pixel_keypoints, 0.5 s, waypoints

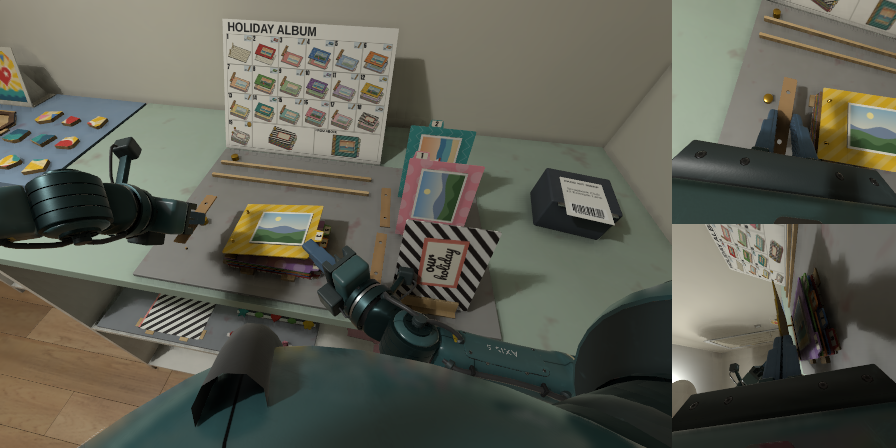R -40 42 491, -63 -50 59, 14 68 72, 1. L -256 -12 521, 12 4 99, 98 14 -13, 20. Base. Head -14 49. Camera 470, 0 -66 -75

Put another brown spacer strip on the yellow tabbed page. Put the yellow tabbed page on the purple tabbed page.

R522607503472530498477548518 L341487505390495507380492502 B500500500 E501499
